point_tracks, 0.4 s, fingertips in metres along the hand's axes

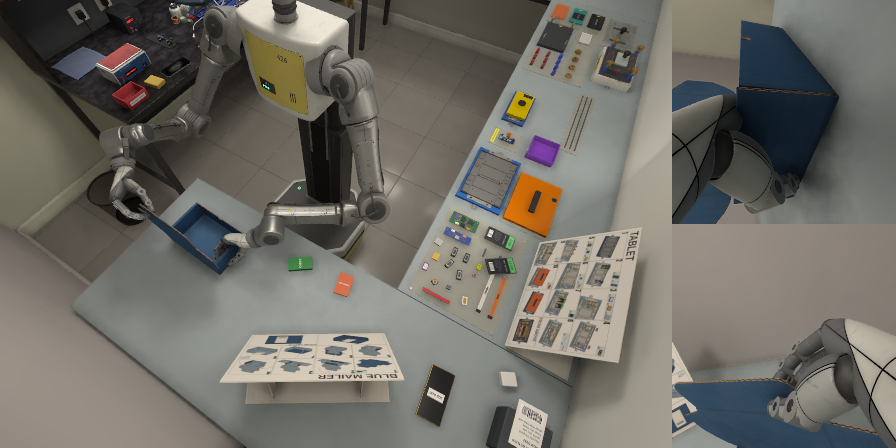R -563 -36 982, 71 66 24, -56 73 -39, 8, tips 17 40 135, 25 71 135, 7 57 136, -11 58 132. L -379 131 1152, -44 83 35, 83 52 -18, 4, tips 17 -41 132, 25 -60 133, 7 -62 135, -12 -64 131. Base. Camera 1092, 0 -49 -87
0: (111.3, 183.0, 0.954)
1: (149.9, 207.6, 0.987)
2: (142.6, 214.3, 0.977)
3 thumb: (0.017, 0.040, 0.135)
4 index: (0.025, 0.071, 0.135)
5 middle: (0.007, 0.057, 0.136)
6 ring: (-0.011, 0.058, 0.132)
10: (238.6, 232.5, 1.110)
11: (229.5, 262.4, 1.150)
12: (224.2, 258.7, 1.154)
13 thumb: (0.017, -0.041, 0.132)
14 index: (0.025, -0.060, 0.133)
15 middle: (0.007, -0.062, 0.135)
16 ring: (-0.012, -0.064, 0.131)
base: (0.000, 0.000, 0.000)

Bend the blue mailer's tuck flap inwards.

0: (111.5, 183.9, 0.954)
1: (149.0, 209.3, 0.987)
2: (143.8, 214.1, 0.979)
3 thumb: (0.020, 0.070, 0.122)
4 index: (0.023, 0.055, 0.130)
5 middle: (0.006, 0.049, 0.130)
6 ring: (-0.011, 0.056, 0.129)
10: (240.5, 235.2, 1.128)
11: (229.9, 264.9, 1.161)
12: (225.5, 261.8, 1.165)
13 thumb: (0.019, -0.065, 0.122)
14 index: (0.023, -0.050, 0.129)
15 middle: (0.006, -0.053, 0.131)
16 ring: (-0.012, -0.059, 0.129)
